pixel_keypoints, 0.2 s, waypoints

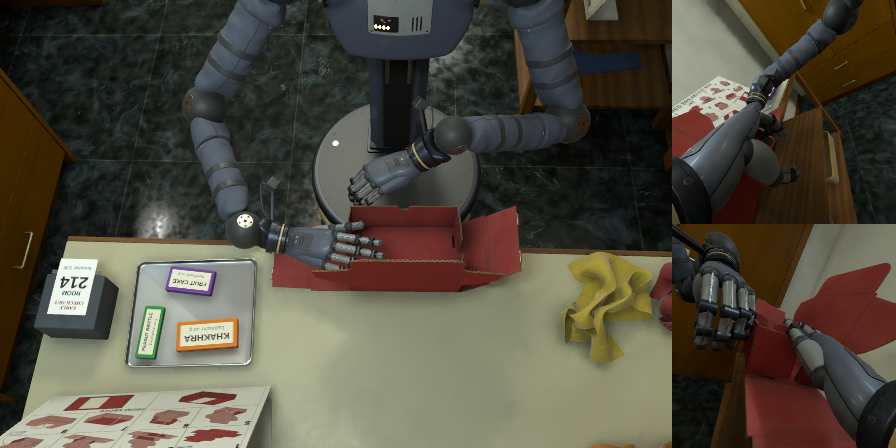R 34 52 1301, 73 26 63, 64 3 -77, 29, tips 56 104 74, 27 144 97, 4 153 102, -18 144 99, -39 124 84. L 70 -67 1336, -26 50 83, 92 -14 37, 49, tips 14 -15 124, 21 -79 125, 4 -79 125, -12 -80 122, -27 -82 109. Base. Camera 1218, -7 -42 -90

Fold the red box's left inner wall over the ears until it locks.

R471512506509536504523537507t500500500i500500500m500500500r501501499l499498502 L551402497548449498515456497t500500500i500499500m500500500r500500500l500500500 B500500500
